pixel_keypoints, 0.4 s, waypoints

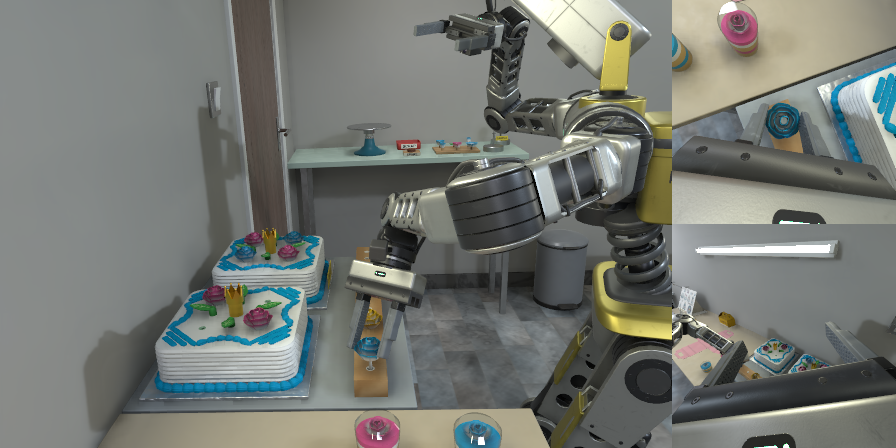R 205 -370 1058, -84 29 -47, -55 -48 69, 110. L 49 183 801, -28 95 -17, -81 -14 57, 43. Base. Camera 1344, -5 -95 -31

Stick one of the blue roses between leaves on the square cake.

L545503463501604487524625474
